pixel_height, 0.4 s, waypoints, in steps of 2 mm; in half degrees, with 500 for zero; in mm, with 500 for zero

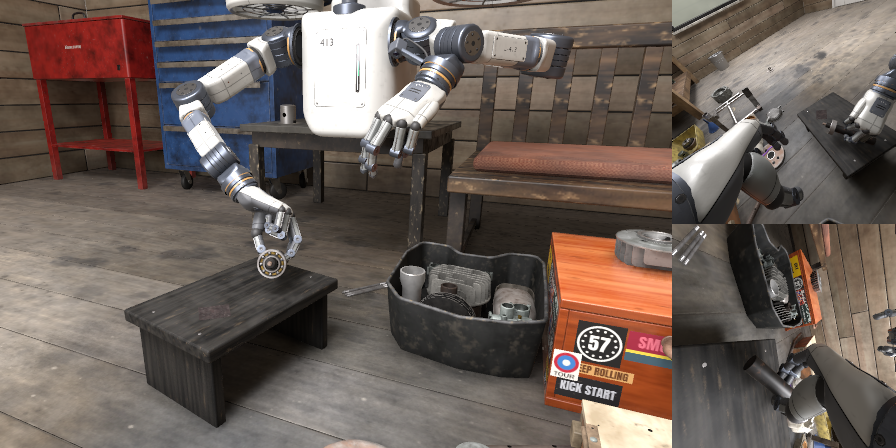R -115 296 787, 5 86 -51, 100 -4 3, 20, tips 15 29 124, 24 64 125, 6 65 125, -10 43 56, -22 42 51. L 81 106 718, -18 97 18, 66 -1 75, 65, tips 15 -7 124, 24 -86 125, 6 -86 125, -10 -40 66, -21 -39 60. Camera 497, 0 28 96, 100 0 0

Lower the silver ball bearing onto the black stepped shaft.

R274267090526503501485t501524492i498488496m499487494r500500500l500500500 L384163195500500500501t500500500i500500500m500500500r500500500l500500500
